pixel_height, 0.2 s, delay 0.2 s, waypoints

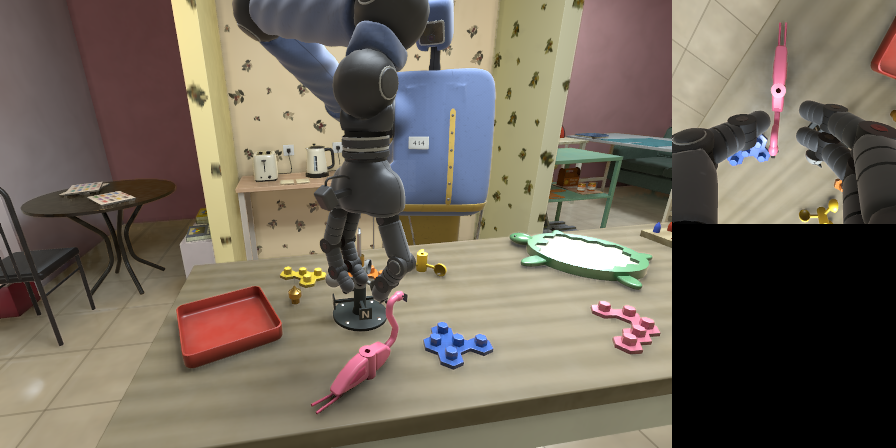R 35 251 442, 0 100 -1, -68 1 73, 28, tips 0 -26 176, 15 25 178, -15 25 178. Camera 403, -1 34 94, 100 4 0

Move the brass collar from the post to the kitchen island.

R363224215500498501497t500500501i500499501m500499500
